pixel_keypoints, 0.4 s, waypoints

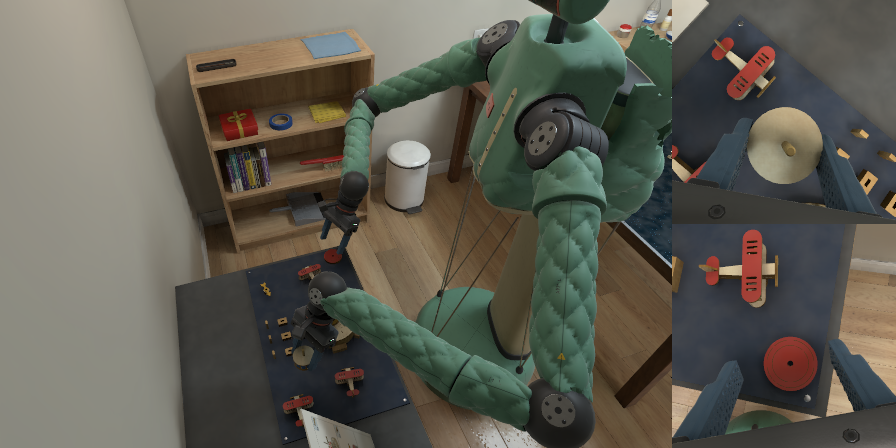R -12 60 1445, -32 84 44, -63 -54 56, 73. L -78 329 1121, -28 85 44, -69 -50 52, 52. Camera 1136, -3 -71 -71

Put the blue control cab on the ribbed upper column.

R507479500 L493569471471611479483638478
